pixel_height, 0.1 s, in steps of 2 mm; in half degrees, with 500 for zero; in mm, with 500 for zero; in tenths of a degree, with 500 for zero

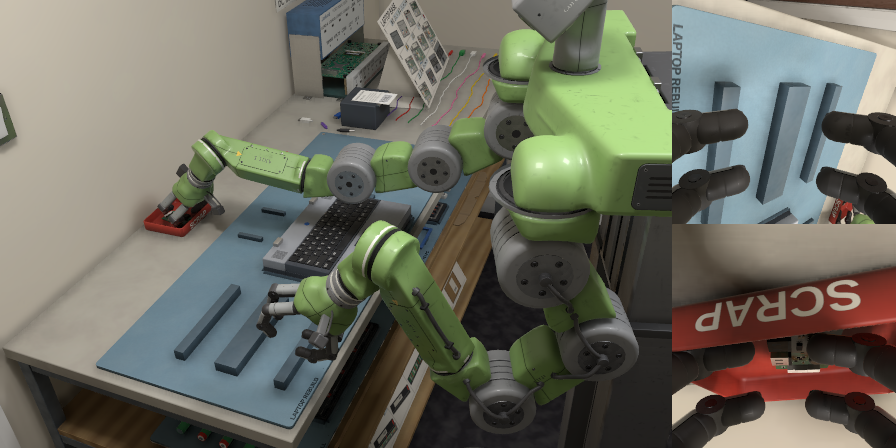R -424 857 1377, -50 79 36, -58 0 -81, 26, tips 18 -22 131, 18 20 131, -18 20 130, -18 -19 130. L -125 737 798, -63 75 22, -74 -66 12, 38, tips 18 27 131, 18 -27 130, -18 -28 131, -18 27 131. Base. Camera 1726, -3 55 83, 100 6 0

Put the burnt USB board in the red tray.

R179208438t500500500i500500500m500500500r500500500 L285335494500500500499t500500500i500500500m500500500r500501500 B500500500
